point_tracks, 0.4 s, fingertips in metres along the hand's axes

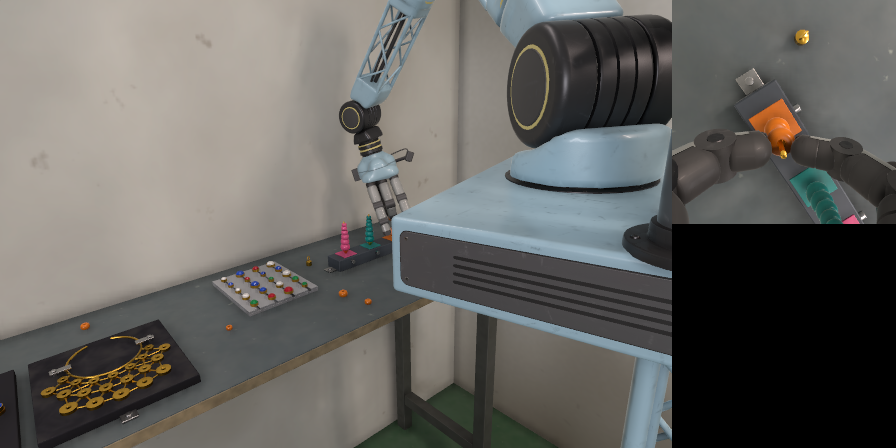R 149 -21 1196, 32 92 22, 3 23 -97, 13, tips 0 -21 158, 30 94 176, 0 15 160, -30 94 176. Base. Camera 457, -7 -95 -31
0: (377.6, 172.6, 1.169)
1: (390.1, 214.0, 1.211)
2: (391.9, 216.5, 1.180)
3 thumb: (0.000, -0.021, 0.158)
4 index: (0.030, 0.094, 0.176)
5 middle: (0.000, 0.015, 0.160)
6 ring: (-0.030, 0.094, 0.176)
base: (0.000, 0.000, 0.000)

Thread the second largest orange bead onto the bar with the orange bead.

0: (377.9, 180.4, 1.176)
1: (390.6, 221.8, 1.213)
2: (391.7, 223.5, 1.193)
3 thumb: (0.000, -0.017, 0.157)
5 middle: (0.000, 0.008, 0.157)
6 ring: (-0.030, 0.095, 0.176)
